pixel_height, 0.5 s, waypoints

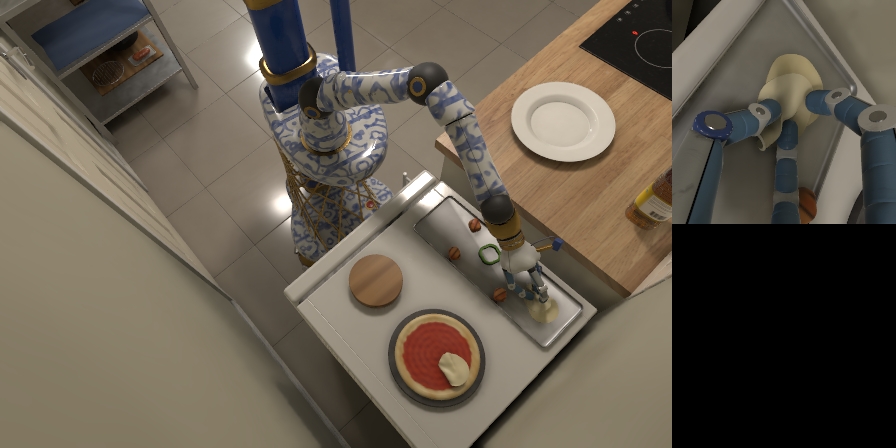R 370 1112 304, 41 67 -62, -63 -28 -72, 18, tips 0 -12 148, 24 14 147, -9 8 147. Base. Camera 1135, -10 90 42, 99 11 0

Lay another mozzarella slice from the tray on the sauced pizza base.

R536289047500500500497t500502499i500500500m501496499 B500500500
